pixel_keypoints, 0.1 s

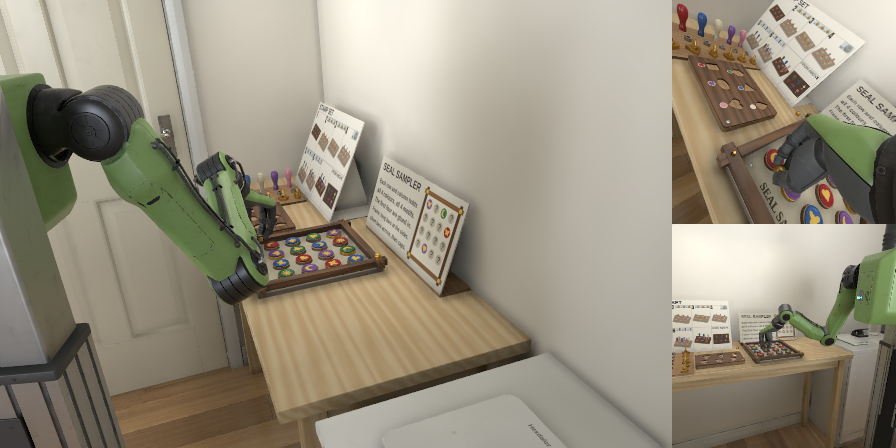R -189 26 1255, 6 92 39, 67 -33 66, 7, tips 15 33 125, 24 55 126, 6 55 125, -11 43 56. Base. Camera 561, -7 -92 -39

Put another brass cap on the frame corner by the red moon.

R418446499421516501427513497t500516495i499493497m500489494r500500500 B507500539
